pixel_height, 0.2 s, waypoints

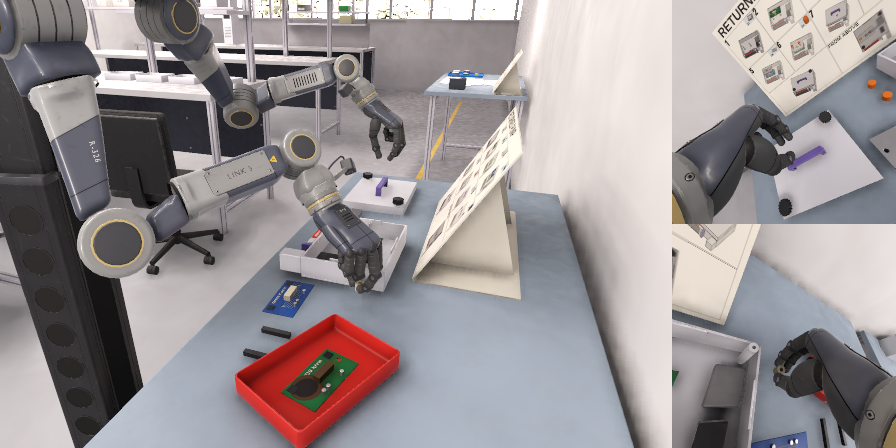R 43 404 650, 4 100 -3, 77 -5 -63, 7, tips 16 36 124, 24 58 125, 6 56 125, -10 40 62, -21 39 56. L 132 320 1144, 0 100 0, -95 0 32, 16, tips 15 -32 124, 24 -62 126, 6 -62 125, -10 -40 66, -21 -39 60. Base. Camera 447, 0 42 91, 100 -1 0

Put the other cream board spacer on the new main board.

R359254089501500500493t501510497i499494498m500495497r500500497l500500500 L384153127500500500501t500500500i500500500m500500500l500500500 B500500500
